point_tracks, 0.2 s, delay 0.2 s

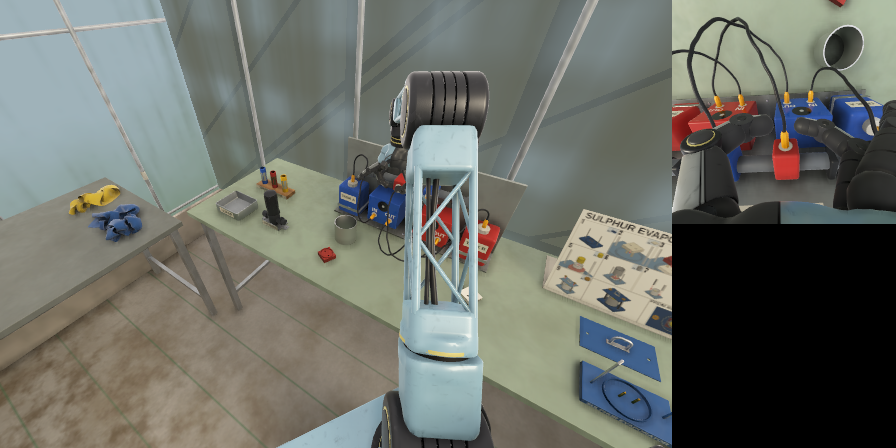R 205 -131 1062, -2 76 65, -77 -42 47, 25, tips 0 -25 158, 30 124 157, 0 23 160, -30 124 157. Base. Head -23 41. Camera 1705, 0 -76 -65
0: (395.4, 158.2, 0.984)
1: (395.8, 189.9, 1.051)
2: (385.3, 185.5, 1.073)
3: (0.000, -0.025, 0.158)
4: (0.030, 0.124, 0.157)
5: (0.000, 0.023, 0.160)
6: (-0.030, 0.124, 0.157)
base: (0.000, 0.000, 0.000)
head: (-0.403, 0.713)

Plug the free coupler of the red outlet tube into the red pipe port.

0: (389.7, 154.6, 0.912)
1: (390.4, 188.9, 0.979)
2: (379.4, 184.3, 1.000)
3: (0.000, -0.024, 0.158)
4: (0.030, 0.125, 0.157)
6: (-0.030, 0.124, 0.156)
